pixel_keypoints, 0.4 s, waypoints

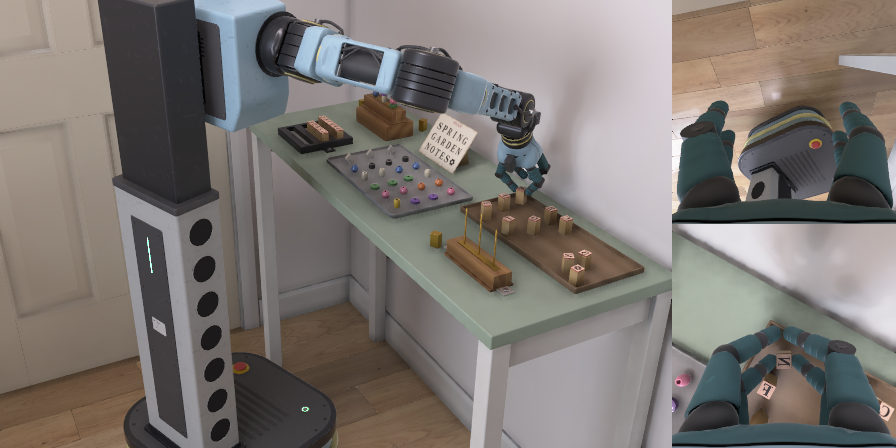R 393 -88 1755, 28 59 75, 82 26 -51, 1, tips 19 -10 129, 19 7 128, -19 15 131, -19 -16 131. L -436 105 2287, 1 88 47, 95 -15 26, 112, tips 19 66 131, 19 -66 131, -19 -66 131, -19 66 131. Base. Camera 1626, -1 -88 -47

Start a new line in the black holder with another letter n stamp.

R681354491680411493695416489t500495502i500508504m500500501r500501501 L335498500363550500315562500 B500500500
